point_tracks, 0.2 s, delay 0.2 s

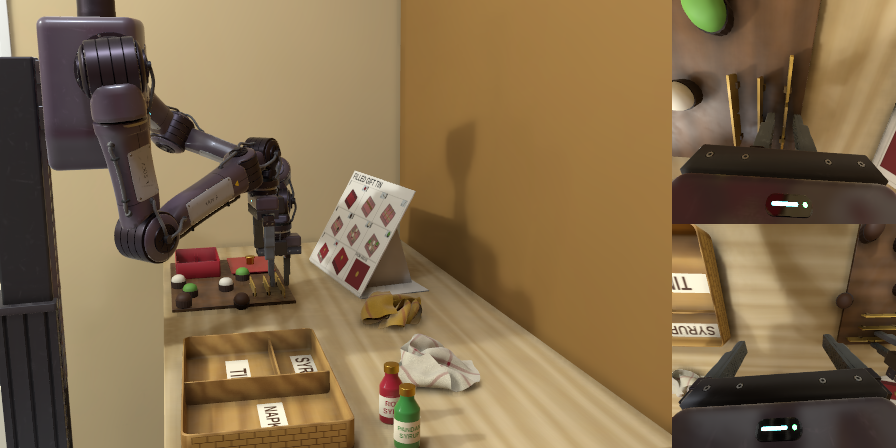R -158 53 1699, 1 98 20, -28 -19 94, 110. L -146 147 2000, 1 98 19, 98 -5 21, 26. Base. Camera 573, -1 -98 -20
0: (261.4, 192.9, 1.676)
1: (269.1, 253.6, 1.638)
2: (257.4, 240.8, 1.761)
10: (277.2, 234.5, 1.976)
11: (287.1, 279.4, 2.005)
12: (269.6, 280.6, 1.995)
base: (0.000, 0.000, 0.000)

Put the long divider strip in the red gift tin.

0: (261.3, 192.9, 1.676)
1: (269.0, 253.7, 1.638)
2: (257.3, 240.8, 1.760)
10: (277.0, 235.4, 1.976)
11: (286.0, 280.3, 2.004)
12: (270.5, 281.4, 1.995)
